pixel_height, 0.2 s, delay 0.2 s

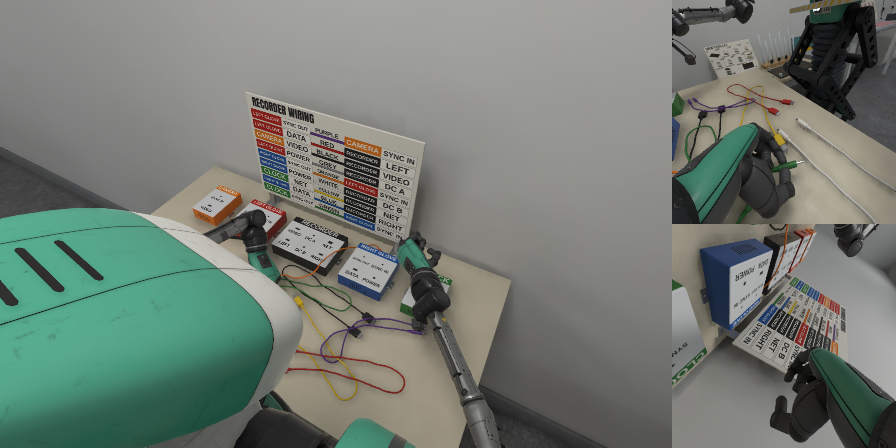R 220 728 659, 60 17 78, -79 0 61, 11, tips 18 29 106, 18 66 108, 6 44 74, -10 40 66, -21 39 60. L -235 890 602, -33 88 -35, -71 1 71, 0, tips 17 -35 106, 19 -54 108, 6 -43 68, -10 -40 61, -21 -39 55. Base. Camera 917, -1 70 71, 100 1 0

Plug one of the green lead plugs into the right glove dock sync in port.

R425244189500500500499t500499500i500500500m500500500r500500500l500500500 L248281109517517481501t501494497i501507497m500499496r500498497l500498497 B500500500
